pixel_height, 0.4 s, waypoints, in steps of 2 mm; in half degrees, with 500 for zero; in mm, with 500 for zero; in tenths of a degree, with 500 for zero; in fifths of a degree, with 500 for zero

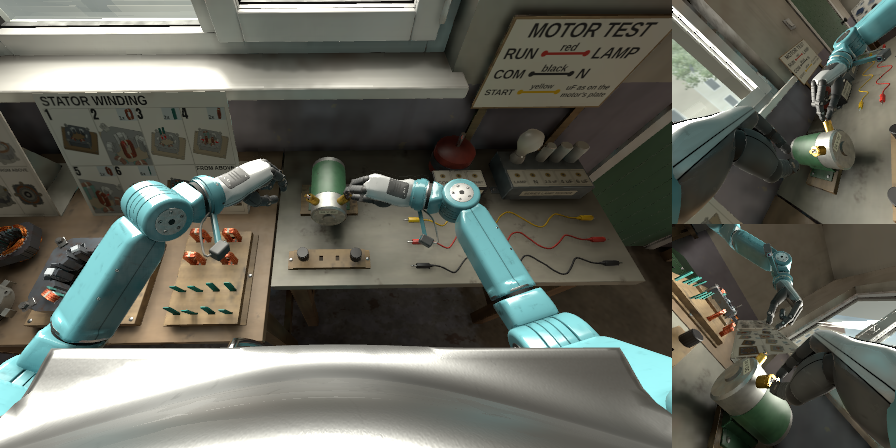R 36 506 369, -61 69 40, -74 -67 2, 1, tips 15 35 124, 16 58 124, 7 44 64. L -118 449 332, 28 90 35, -61 44 -66, 5, tips 15 -33 124, 15 -61 126, 6 -43 74. Base. Head 0 60. Camera 1417, 0 87 50, 100 0 0

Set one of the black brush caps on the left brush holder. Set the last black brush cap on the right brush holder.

R355191461500500500503t500498500i499503501m500500504 L277192484500500500501t500500500i500500500m499500500 B500500500 E501499
